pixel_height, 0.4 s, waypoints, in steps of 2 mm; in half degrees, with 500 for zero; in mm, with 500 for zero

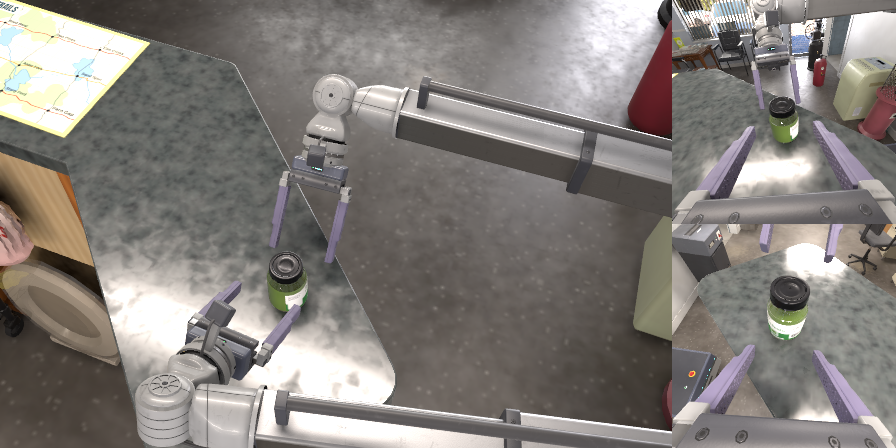R -37 893 605, -21 71 -67, -95 0 30, 80. L -85 830 470, 36 45 82, 91 0 -40, 80. Camera 2016, 1 81 59, 100 -2 0

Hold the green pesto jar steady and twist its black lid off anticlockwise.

R302250555499499500500 L263305587501501500500
